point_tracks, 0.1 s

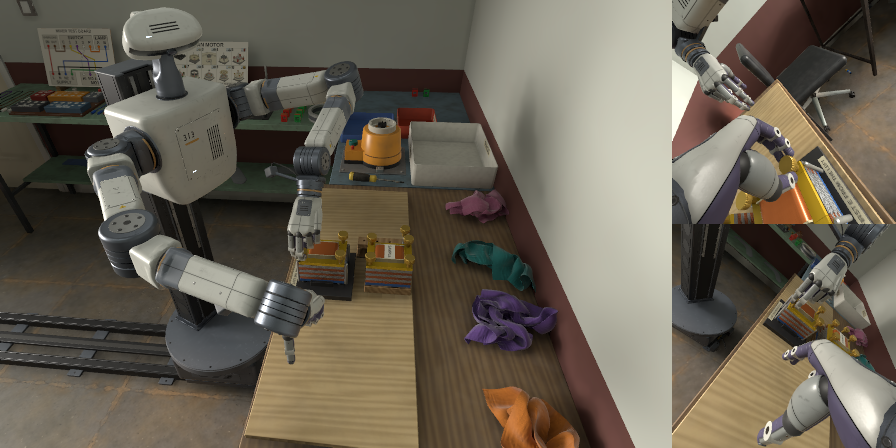R -78 215 813, 2 79 61, 11 -61 78, 96, tips 15 -10 123, 24 103 125, 6 105 125, -10 40 66, -21 39 60. L -85 66 1019, 4 81 59, 19 -58 79, 18, tips 14 -29 124, 24 -61 125, 6 -62 125, -10 -43 56, -22 -42 51. Base. Camera 807, -2 -79 -61
0: (290.5, 289.5, 0.740)
1: (289.9, 356.7, 0.768)
2: (300.7, 308.7, 0.859)
3: (0.015, -0.010, 0.123)
4: (0.024, 0.103, 0.125)
5: (0.006, 0.105, 0.125)
6: (-0.010, 0.040, 0.066)
7: (-0.021, 0.039, 0.060)
10: (296.4, 209.6, 0.948)
11: (302.7, 244.8, 1.034)
12: (298.8, 254.5, 1.004)
13: (0.014, -0.029, 0.124)
14: (0.024, -0.061, 0.125)
15: (0.006, -0.062, 0.125)
16: (-0.010, -0.043, 0.056)
17: (-0.022, -0.042, 0.051)
base: (0.000, 0.000, 0.000)

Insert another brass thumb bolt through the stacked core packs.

0: (290.4, 289.5, 0.740)
1: (289.8, 356.7, 0.768)
2: (300.7, 308.7, 0.859)
4: (0.024, 0.104, 0.125)
5: (0.006, 0.104, 0.125)
10: (296.5, 209.7, 0.948)
11: (302.9, 244.9, 1.034)
12: (298.9, 254.7, 1.004)
13: (0.014, -0.027, 0.124)
14: (0.024, -0.063, 0.125)
15: (0.006, -0.064, 0.126)
16: (-0.011, -0.043, 0.055)
17: (-0.021, -0.041, 0.051)
base: (0.000, 0.000, 0.001)
